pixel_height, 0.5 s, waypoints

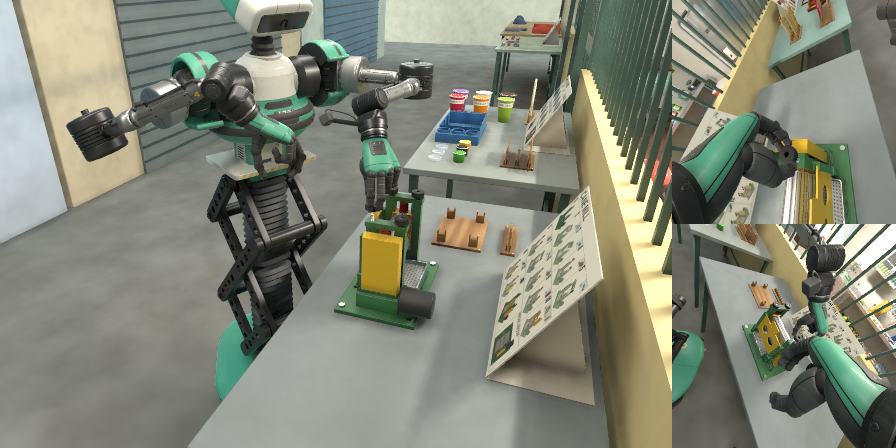R -126 373 1001, -1 100 1, 95 0 32, 42, tips 15 18 124, 24 76 126, 6 76 125, -10 41 66, -21 39 59. L 77 451 1016, 0 100 0, -17 0 99, 22, tips 16 -28 124, 24 -65 125, 7 -65 125, -10 -43 56, -22 -42 50. Base. Camera 706, 0 44 90, 100 1 0

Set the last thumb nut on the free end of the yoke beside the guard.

R276171333500500500501t500500500i500500500r500500500l500500500 L372203250499500500485t501486496i499508498m500507497r500500500l500500500 B500500500
